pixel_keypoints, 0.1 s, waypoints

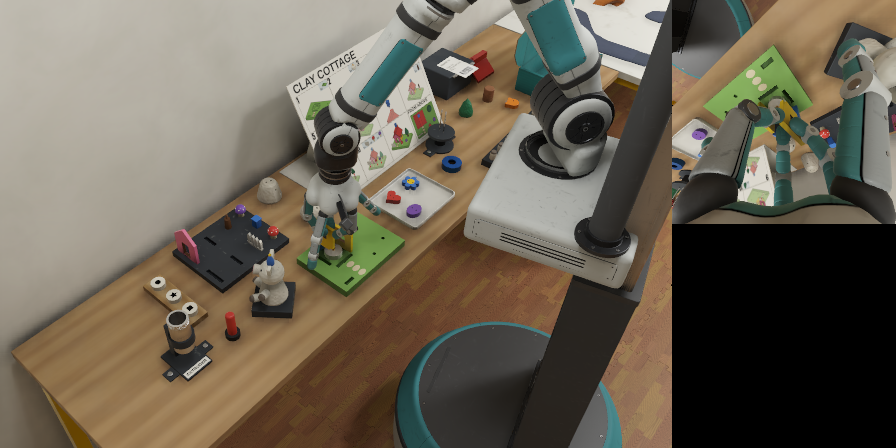R -8 12 1359, -4 69 72, -75 -50 43, 11, tips 0 -12 144, 90 -29 145, 10 11 145, -9 11 145, -100 -32 140. Base. Camera 1083, 0 -72 -70

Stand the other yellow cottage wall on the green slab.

R499464519501532519493524516t500504497i500500500m493496497r507496496l500500500 B500500500
